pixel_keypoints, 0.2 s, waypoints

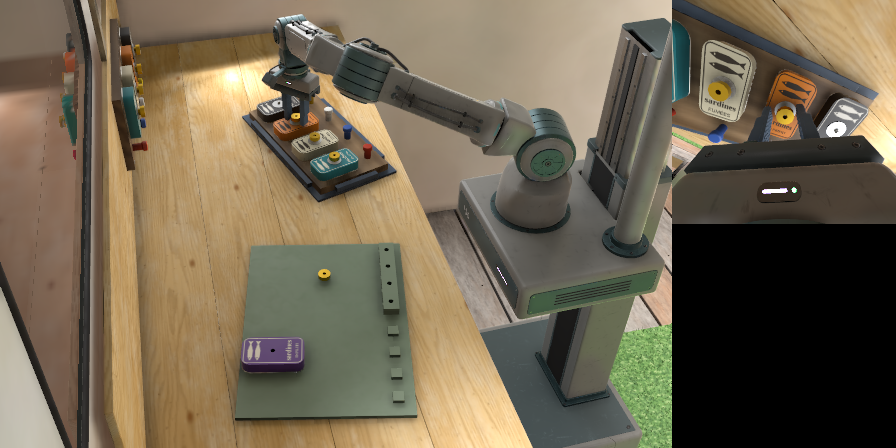R -95 -256 1967, 0 76 65, -85 -34 40, 34. Base. Camera 1174, -1 -75 -66

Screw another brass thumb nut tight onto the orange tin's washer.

R458274500471339505448338495
